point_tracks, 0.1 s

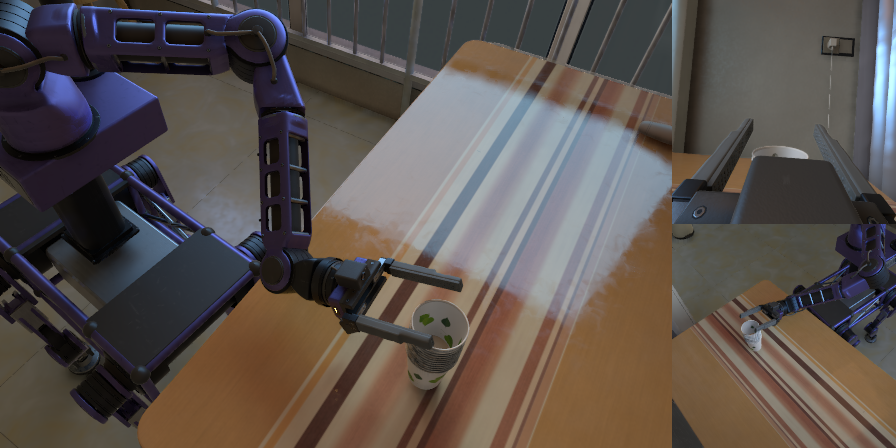R 124 106 631, 81 15 -57, -51 67 -54, 80. Camera 732, 0 -64 -77
0: (355.5, 287.9, 0.699)
1: (452.7, 279.8, 0.658)
2: (419.8, 342.1, 0.604)

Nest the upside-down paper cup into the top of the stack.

0: (337.0, 263.9, 0.682)
1: (435.7, 254.0, 0.640)
2: (400.3, 315.8, 0.586)
